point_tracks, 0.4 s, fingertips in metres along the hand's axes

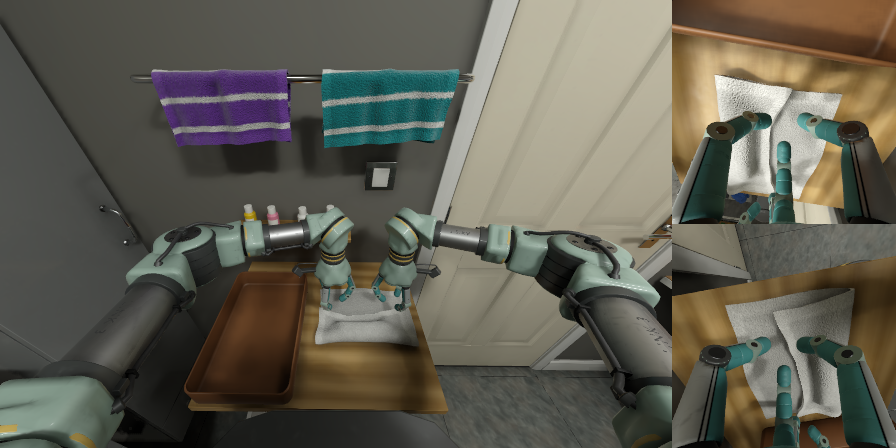R 160 211 632, 1 85 53, -64 41 -65, 35, tips 0 -26 146, 22 12 146, -22 13 146. L -9 210 634, -1 85 53, -62 -42 66, 35, tips 0 26 146, 21 -12 147, -22 -13 146. Base. Head 0 35. Camera 599, 0 -82 -58
0: (397.7, 265.9, 0.569)
1: (396.3, 291.7, 0.650)
2: (387.0, 304.0, 0.614)
3 thumb: (0.000, -0.026, 0.146)
4 index: (0.022, 0.012, 0.146)
5 middle: (-0.022, 0.013, 0.146)
10: (331.9, 265.4, 0.570)
11: (326.0, 291.2, 0.652)
12: (337.8, 303.6, 0.615)
13 thumb: (0.000, 0.026, 0.146)
14 index: (0.021, -0.012, 0.147)
15 middle: (-0.022, -0.013, 0.146)
base: (0.000, 0.000, 0.000)
head: (0.000, 0.610)

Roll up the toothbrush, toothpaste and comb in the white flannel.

0: (398.0, 267.5, 0.585)
1: (392.6, 289.1, 0.675)
2: (389.6, 304.2, 0.632)
4 index: (0.022, 0.013, 0.146)
5 middle: (-0.023, 0.013, 0.146)
10: (332.6, 267.2, 0.586)
11: (329.8, 288.5, 0.677)
12: (335.8, 303.9, 0.634)
13 thumb: (0.000, 0.027, 0.146)
14 index: (0.022, -0.013, 0.147)
15 middle: (-0.023, -0.013, 0.146)
head: (-0.002, 0.610)
